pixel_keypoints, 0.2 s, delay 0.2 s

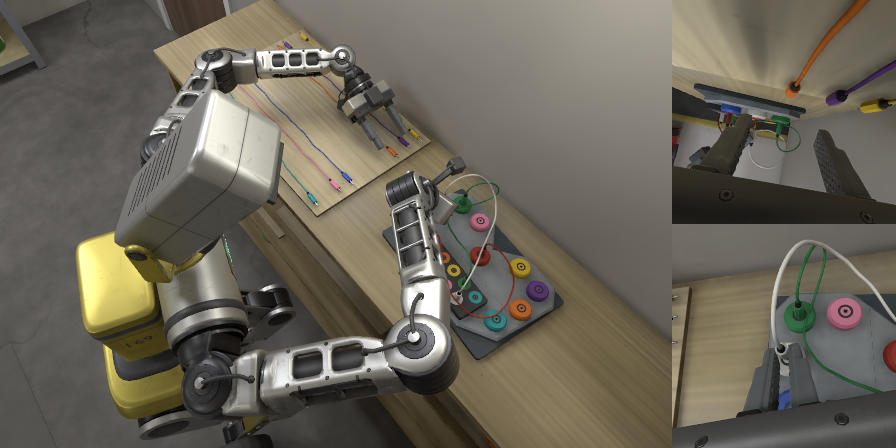R 216 -48 1006, 46 2 89, 70 61 -37, 11. L 128 -203 1130, 55 83 5, 79 -54 30, 62. Base. Camera 928, -1 -51 -86

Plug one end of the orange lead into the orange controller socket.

R584462511598464507605472511 L526312514560369509546382519 B500500500
